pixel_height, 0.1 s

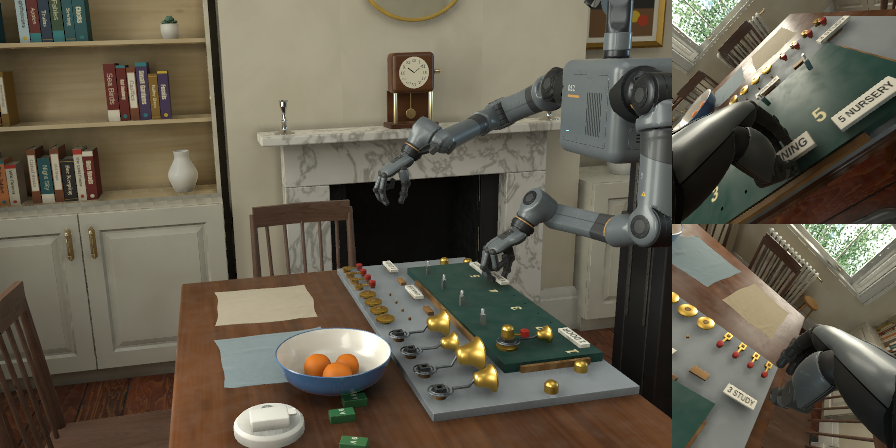R 157 414 1947, 0 100 1, -98 0 -19, 30, tips 17 24 124, 26 70 125, 6 70 125, -13 40 67. L 424 593 1751, 1 100 -1, 98 -1 17, 19, tips 17 -29 123, 25 -64 124, 6 -64 124, -13 -42 57. Base. Camera 654, -1 24 97, 100 3 0

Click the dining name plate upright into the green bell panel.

Rt500500500i500500500m500500500r500500500 L497276056500500500485t502486496i499506498m500507497r500500500 B500500500
